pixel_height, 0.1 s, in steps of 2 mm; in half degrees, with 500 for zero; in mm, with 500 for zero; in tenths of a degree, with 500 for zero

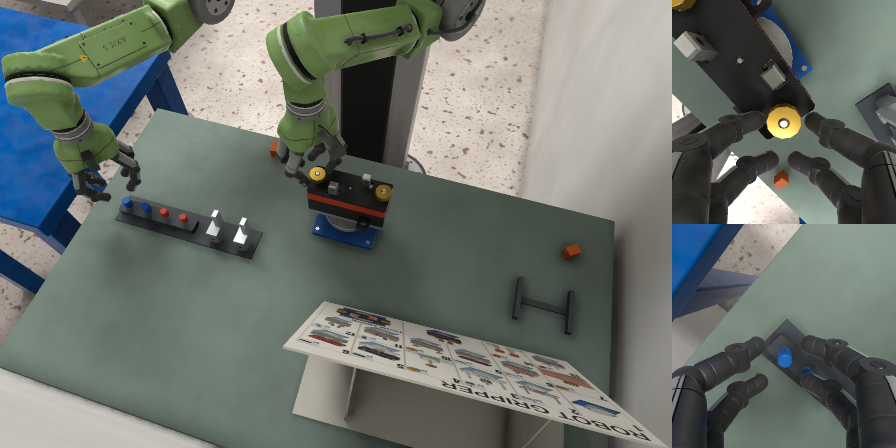R -415 723 485, 0 100 0, 88 0 47, 29, tips 19 -23 146, 18 22 146, -18 22 147, -18 -23 147. L -46 672 485, 0 100 0, -83 0 -56, 33, tips 19 24 147, 18 -24 147, -18 -12 143, -18 11 143. Base. Camera 1603, 0 88 48, 100 1 0

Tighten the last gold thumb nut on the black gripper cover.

R114182440500500500501t500500500i500500500m500500500r500500500 L308168465500442500503t500501500i500497499m500488503r500513503 B500500500
